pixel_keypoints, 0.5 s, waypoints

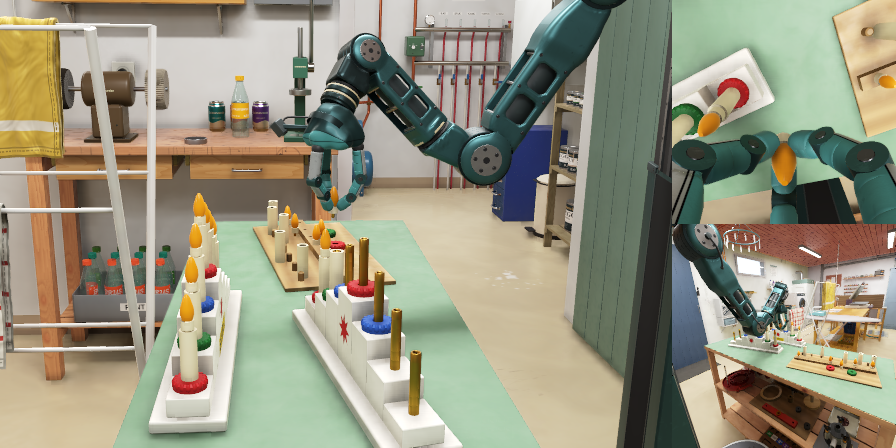R -4 -38 1268, -1 97 26, 63 -20 75, 8, tips 0 -13 151, 11 6 152, -11 6 152. Base. Camera 479, 1 -97 -25

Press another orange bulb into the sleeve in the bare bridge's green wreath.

R499364405491485404506480409t500520488i473484479m527484479 B500500500
